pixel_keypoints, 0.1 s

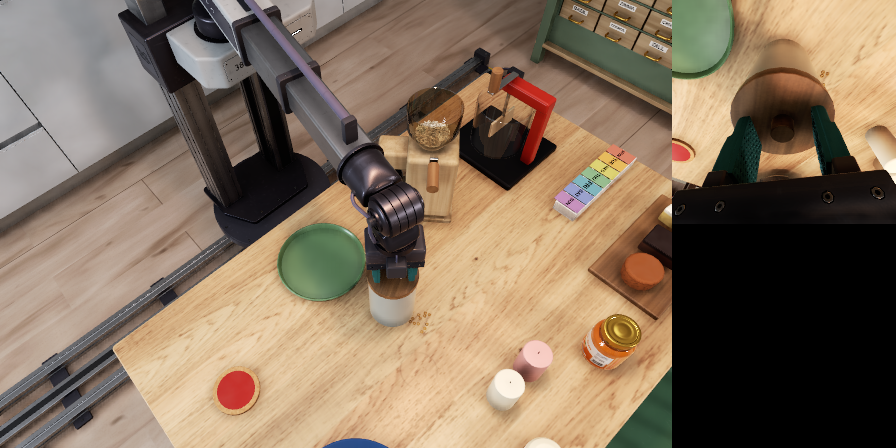R 102 80 894, 8 55 83, 100 -6 -5, 49. Camera 954, -8 -55 -83

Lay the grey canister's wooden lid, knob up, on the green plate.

R558510501548566500564564503
